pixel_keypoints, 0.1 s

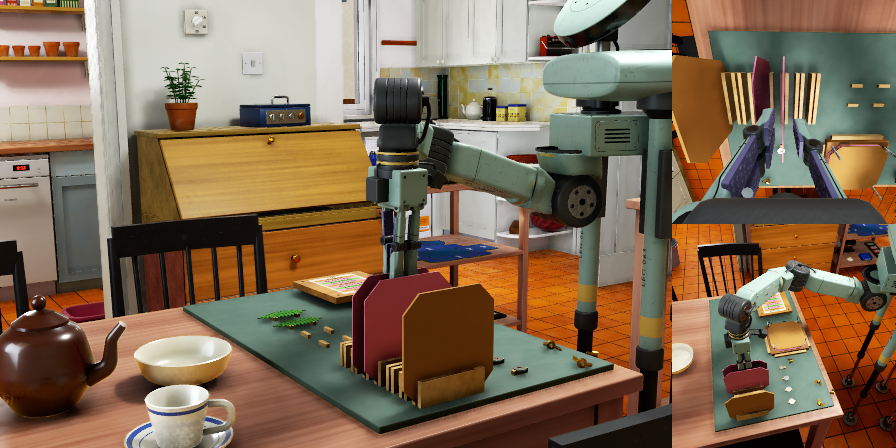R 92 61 1235, 0 98 18, -52 -15 84, 23. Base. Camera 1199, -2 -99 -16

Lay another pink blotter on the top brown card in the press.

R560447500568568501551559501 B500500500
